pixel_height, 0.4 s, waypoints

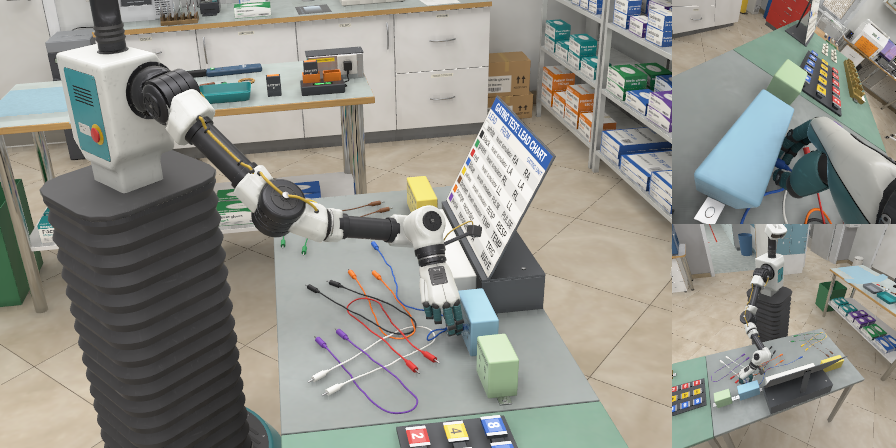R 190 933 1380, 11 99 0, 8 -1 -100, 11, tips 13 34 124, 25 61 126, 7 58 125, -10 40 58, -22 39 53. Base. Camera 969, -3 44 90, 100 6 0

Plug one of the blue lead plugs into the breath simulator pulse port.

R436302060500487500513t502494500i499506499m499510499r500500506l501500503 B500500500
